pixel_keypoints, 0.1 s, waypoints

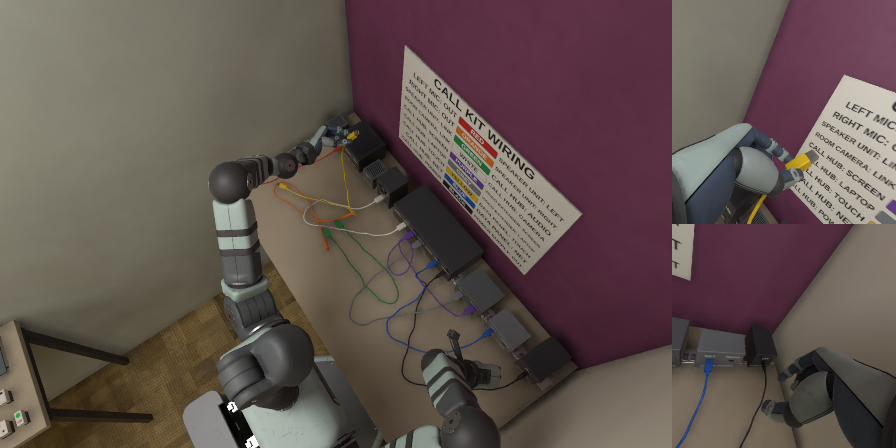R 372 365 1125, 14 20 97, 97 15 -17, 17, tips 12 19 104, 13 60 105, 6 37 63, -8 34 56. L 34 -244 1245, 98 3 17, 5 91 -42, 3, tips 14 -27 104, 13 -48 106, 5 -37 53, -9 -36 47. Base. Camera 1411, -9 -42 -91

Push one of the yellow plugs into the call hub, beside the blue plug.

R653721500638710499649714500t500500500m500499499r500500500 L491335476532357449534350446t503472487i506528485m500500501r500500501 B500500500
